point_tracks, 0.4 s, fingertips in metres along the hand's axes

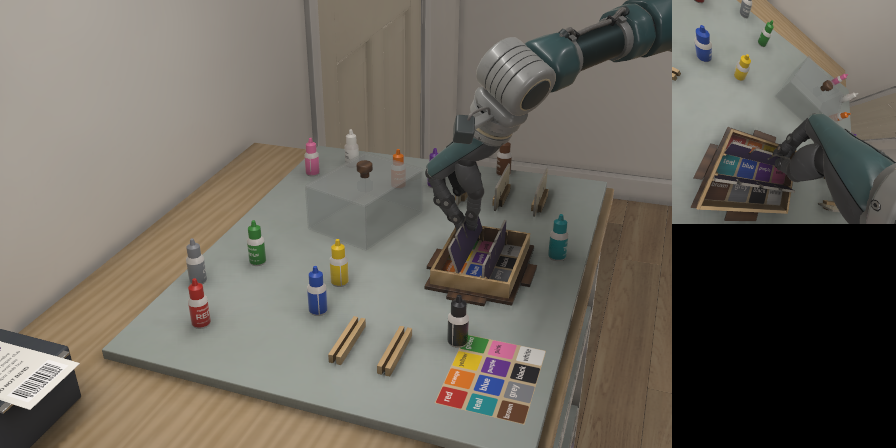R 175 -4 1066, 25 89 39, -75 -7 65, 0, tips 13 39 124, 23 49 125, 6 54 125, -10 43 55, -22 42 51. Base. Camera 596, -5 -87 -48
0: (446.2, 138.6, 1.020)
1: (470.0, 220.8, 1.060)
2: (457.3, 219.8, 1.073)
3 thumb: (0.013, 0.039, 0.124)
4 index: (0.023, 0.049, 0.125)
5 middle: (0.006, 0.054, 0.125)
6 ring: (-0.010, 0.043, 0.055)
7 little: (-0.022, 0.042, 0.051)
base: (0.000, 0.000, 0.000)

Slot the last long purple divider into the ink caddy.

0: (459.2, 139.3, 1.012)
1: (472.3, 222.7, 1.059)
2: (459.4, 220.1, 1.072)
3 thumb: (0.020, 0.063, 0.114)
4 index: (0.021, 0.042, 0.121)
5 middle: (0.005, 0.046, 0.121)
7 little: (-0.022, 0.041, 0.051)
